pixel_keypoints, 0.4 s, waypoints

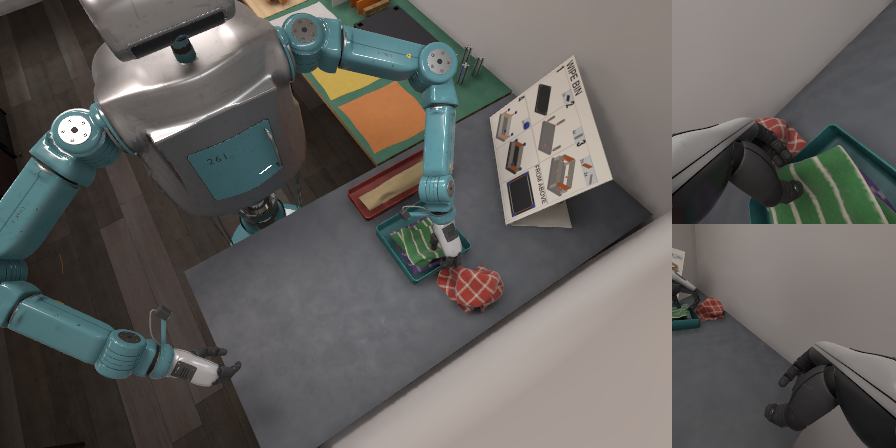R -240 303 822, 36 13 93, 80 48 -37, 17, tips 15 24 124, 15 69 125, 7 43 74. L 285 84 1006, 3 40 92, -51 -78 36, 32, tips 15 -23 124, 21 -71 125, 4 -71 125. Base. Camera 1781, -5 -44 -90

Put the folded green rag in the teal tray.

R355719500388693498398706502t501499500i500500500m500500500 L613519496596530498609557494t500502500i500499500m500499500 B500500500
